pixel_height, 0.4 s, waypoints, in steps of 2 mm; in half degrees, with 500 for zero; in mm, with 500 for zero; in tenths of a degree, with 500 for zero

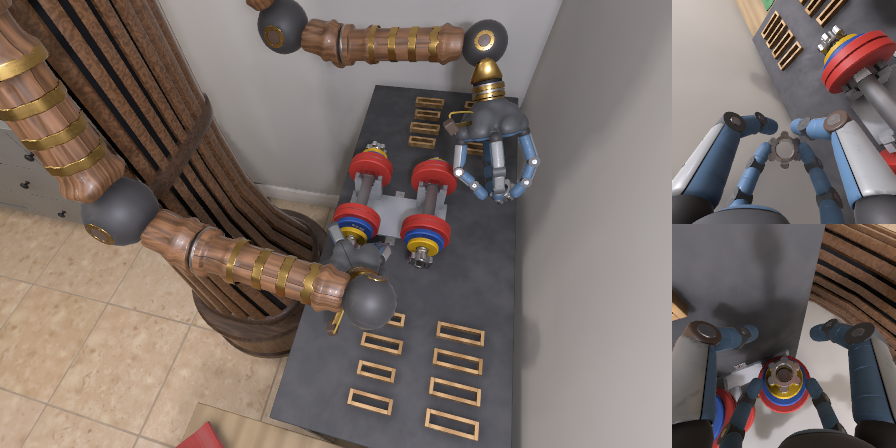R -48 748 388, -17 75 64, -31 -66 68, 105, tips 0 -62 179, 62 0 179, 0 62 179, -62 0 179. L 270 637 474, 11 72 -69, -97 22 8, 41, tips 0 26 176, 26 0 176, 5 -34 179, -36 6 179. Base. Camera 1621, -8 84 54, 100 9 0

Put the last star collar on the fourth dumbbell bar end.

R345258436500500500499t500500500i500500500m500500500r500500500 L476158494503570462485t500500500i500500500m495509497r509495497 B500500500
